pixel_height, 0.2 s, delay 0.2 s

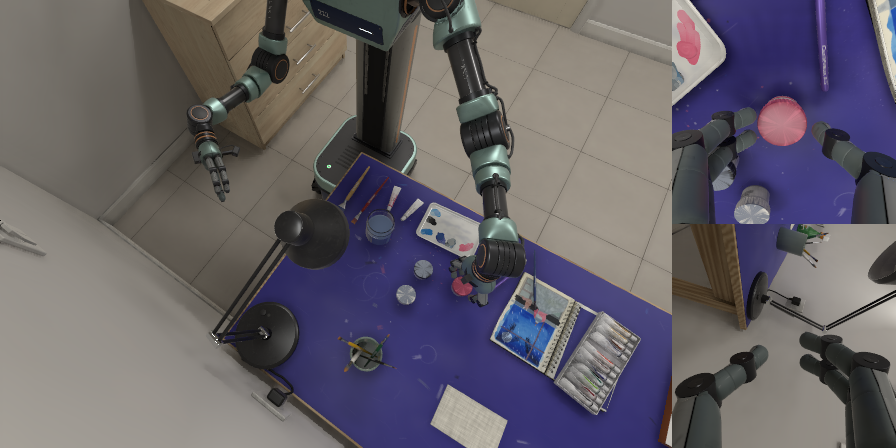R -355 796 434, 35 12 -93, 35 -94 1, 29, tips 0 -23 145, 12 22 147, -12 22 146. L 281 891 194, 0 100 0, 37 0 -93, 51, tips 0 35 146, 12 -33 146, -12 -34 146. Camera 940, -5 92 39, 100 6 0

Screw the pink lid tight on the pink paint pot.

R221191144500500500500t500500500i500500500m500499500 L465283056500418500485t500491499i500508500m500508500
